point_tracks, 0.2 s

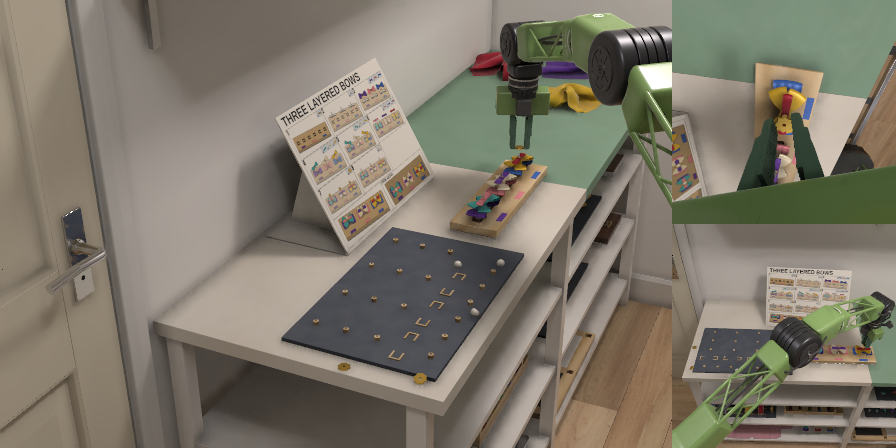R 407 -166 2149, 3 90 44, 100 1 -9, 20. Base. Camera 910, -3 -89 -45
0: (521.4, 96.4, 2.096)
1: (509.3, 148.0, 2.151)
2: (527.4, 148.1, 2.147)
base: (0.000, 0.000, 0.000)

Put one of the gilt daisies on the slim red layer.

0: (521.5, 98.9, 2.096)
1: (513.8, 150.5, 2.150)
2: (523.0, 150.5, 2.148)
